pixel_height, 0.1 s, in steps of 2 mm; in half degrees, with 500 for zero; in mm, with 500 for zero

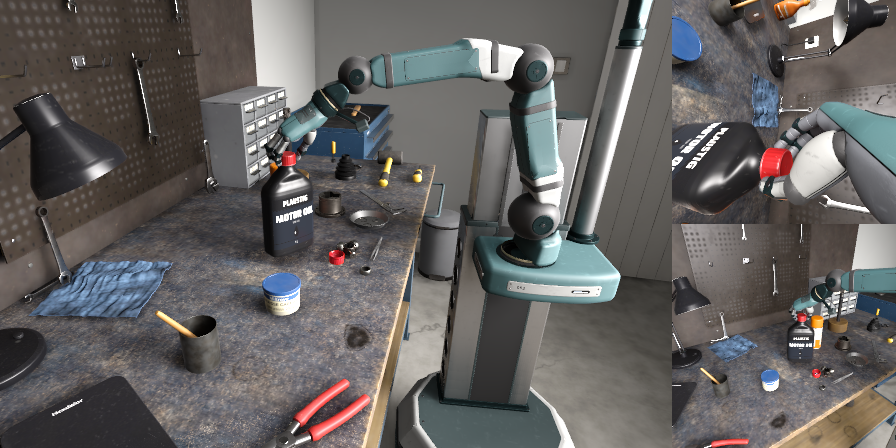R -111 280 978, -34 83 44, -80 -1 -60, 35, tips 16 22 124, 22 71 126, 4 72 125. Camera 1400, 0 42 91, 100 0 0

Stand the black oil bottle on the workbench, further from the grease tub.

R289160555500501500485t500526493i498482495m500491497
